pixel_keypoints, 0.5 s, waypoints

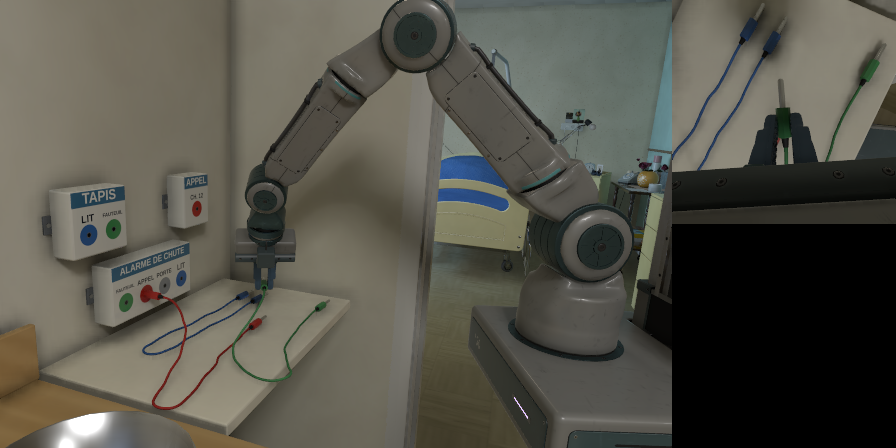R -144 116 976, -11 80 59, 98 1 18, 13. Base. Camera 408, 5 -98 -20

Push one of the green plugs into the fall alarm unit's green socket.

R388510397368593384378589394 B500500500
